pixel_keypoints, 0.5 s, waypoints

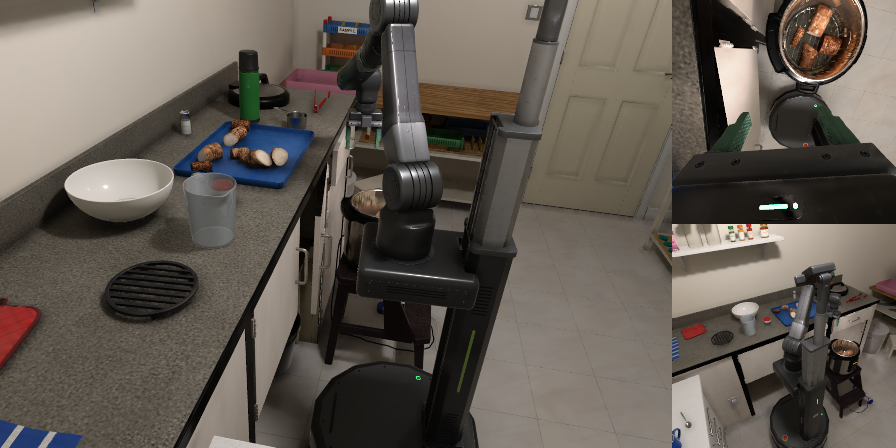R 90 -270 1709, -6 86 50, 99 0 12, 88. Base. Camera 1640, 6 -86 -50

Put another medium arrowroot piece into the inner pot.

R482299433469359420493351450 B500500500
